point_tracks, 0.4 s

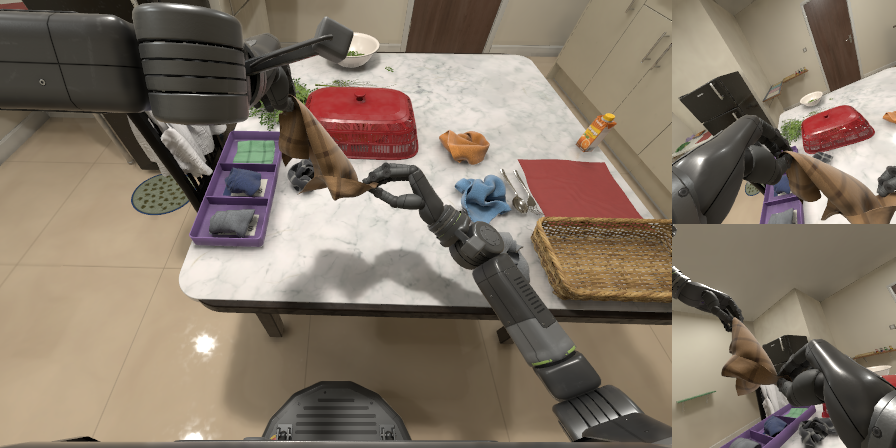R 64 -69 554, -98 -4 22, 1 -99 -15, 0, tips 14 47 121, 18 56 125, 4 54 124, -13 50 122, -28 52 109. L -70 -173 427, 17 21 96, 16 96 -24, 0, tips 16 -46 121, 22 -58 125, 4 -53 124, -12 -51 121, -28 -53 109. Base. Head 0 52. Camera 642, 0 -60 -80
0: (436.2, 187.0, 0.528)
1: (368.9, 191.3, 0.556)
2: (369.2, 180.6, 0.553)
3: (0.014, 0.047, 0.121)
4: (0.018, 0.056, 0.125)
5: (0.004, 0.054, 0.124)
6: (-0.013, 0.050, 0.122)
7: (-0.028, 0.052, 0.109)
10: (248.8, 34.3, 0.311)
11: (287.3, 109.1, 0.424)
12: (285.7, 97.2, 0.429)
13: (0.016, -0.046, 0.121)
14: (0.022, -0.058, 0.125)
15: (0.004, -0.053, 0.124)
16: (-0.012, -0.051, 0.121)
17: (-0.028, -0.053, 0.109)
base: (0.000, 0.000, 0.000)
head: (0.001, 0.906)

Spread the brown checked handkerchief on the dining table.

0: (443.0, 162.2, 0.514)
1: (376.5, 184.7, 0.541)
2: (374.1, 174.0, 0.540)
3: (0.019, 0.069, 0.109)
4: (0.020, 0.038, 0.117)
5: (0.005, 0.047, 0.121)
10: (227.5, 44.4, 0.322)
11: (274.6, 115.3, 0.433)
12: (273.9, 103.5, 0.438)
13: (0.018, -0.066, 0.111)
14: (0.020, -0.040, 0.118)
15: (0.005, -0.048, 0.121)
17: (-0.027, -0.054, 0.109)
head: (-0.001, 0.904)
